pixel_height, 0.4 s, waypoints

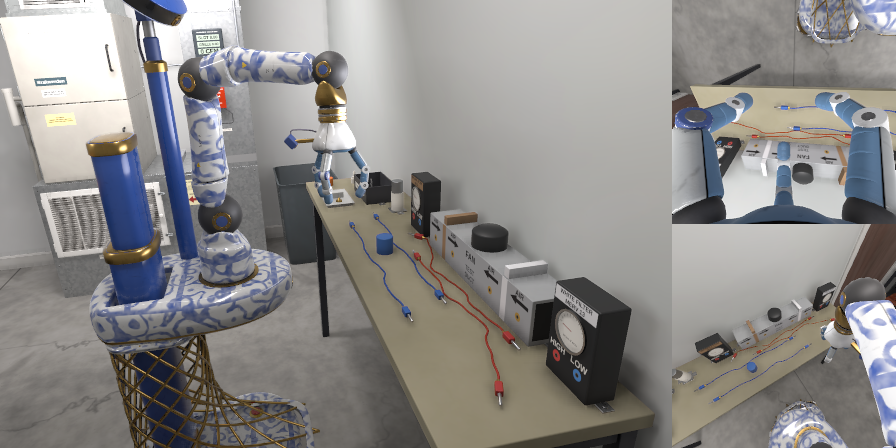R -14 308 981, 1 99 -13, 35 12 93, 79, tips 0 -48 147, 41 24 147, -41 24 147. Base. Camera 610, -2 36 93, 100 5 0

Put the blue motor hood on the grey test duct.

R359194282492551486499t500500500i500500500m500500500 B500500500
